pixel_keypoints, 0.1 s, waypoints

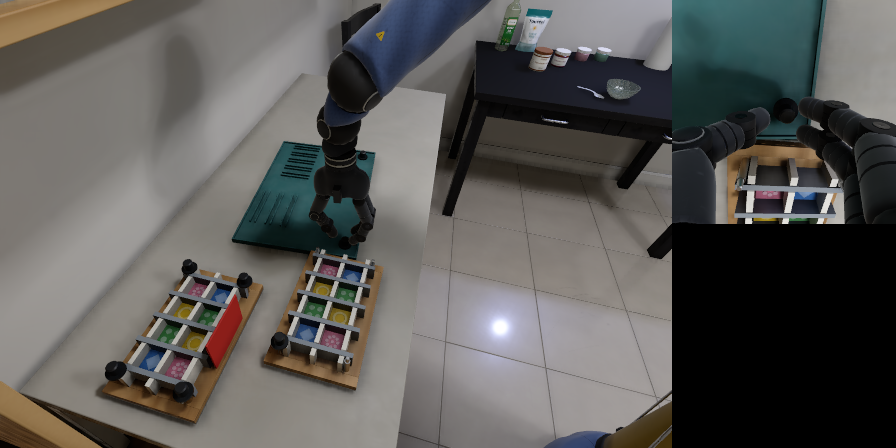R 17 16 804, 4 73 68, 98 10 -17, 26, tips 0 -25 177, 15 23 178, -15 24 178. Base. Camera 623, 3 -71 -70

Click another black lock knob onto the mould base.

R504452513494514512518517511t500500500i500499500m500501500 B500500500
